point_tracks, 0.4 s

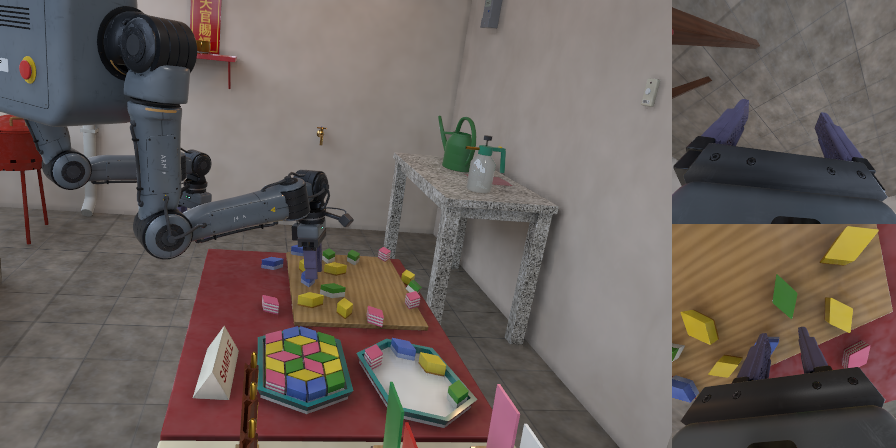R -53 111 1363, 3 96 27, -18 27 -94, 40. L -433 18 1729, -11 95 30, -82 -25 51, 94. Base. Camera 1340, 11 -95 -30
0: (310.7, 221.3, 1.330)
1: (315.4, 265.0, 1.391)
2: (310.0, 273.8, 1.334)
10: (194.3, 190.8, 1.693)
11: (180.1, 224.1, 1.757)
12: (206.3, 233.7, 1.700)
base: (0.000, 0.000, 0.000)

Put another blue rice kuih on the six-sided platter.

0: (286.0, 209.4, 1.405)
1: (293.2, 251.1, 1.467)
2: (287.5, 259.1, 1.409)
10: (194.3, 190.9, 1.693)
11: (180.2, 224.1, 1.757)
12: (206.3, 233.7, 1.700)
